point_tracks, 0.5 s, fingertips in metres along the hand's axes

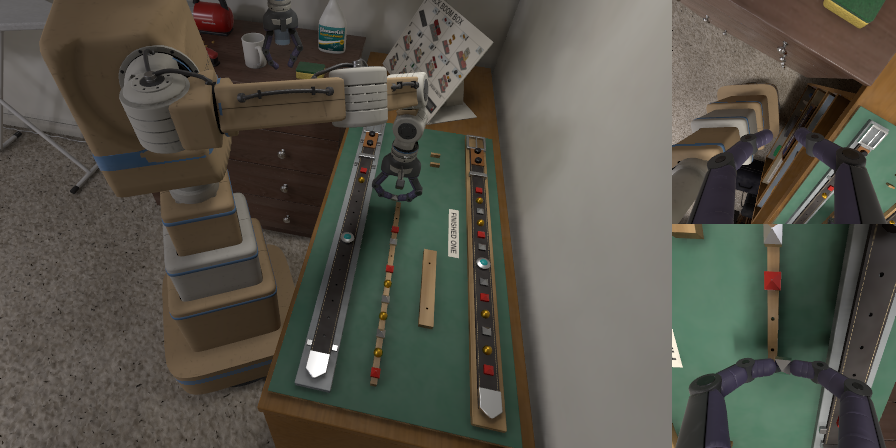R 150 -64 999, -4 65 76, -98 -18 10, 13, tips 0 -16 130, 0 13 130. L -151 -458 1099, -5 65 76, 95 -21 24, 25, tips 0 21 146, 0 -20 147. Base. Camera 757, 4 -65 -76
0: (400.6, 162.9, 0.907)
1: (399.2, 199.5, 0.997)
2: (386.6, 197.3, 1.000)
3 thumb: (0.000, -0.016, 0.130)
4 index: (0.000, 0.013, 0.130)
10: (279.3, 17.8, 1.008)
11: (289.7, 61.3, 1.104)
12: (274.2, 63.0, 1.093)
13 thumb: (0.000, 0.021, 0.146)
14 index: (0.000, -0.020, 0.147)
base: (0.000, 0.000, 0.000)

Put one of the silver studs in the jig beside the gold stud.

0: (366.4, 150.5, 0.929)
1: (365.3, 187.1, 1.019)
2: (357.9, 185.8, 1.021)
3 thumb: (0.000, -0.013, 0.129)
4 index: (0.000, 0.010, 0.128)
10: (279.2, 17.8, 1.008)
11: (289.6, 61.3, 1.104)
12: (274.2, 63.0, 1.094)
